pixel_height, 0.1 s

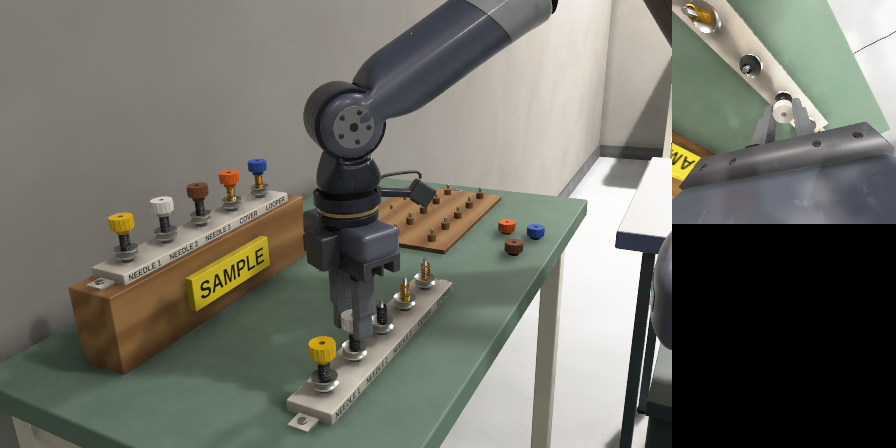R 0 348 632, 0 100 0, 58 0 -82, 25. Base. Camera 410, -2 35 94, 100 5 0

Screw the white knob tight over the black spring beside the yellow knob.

R352320062500501500494 B500500500
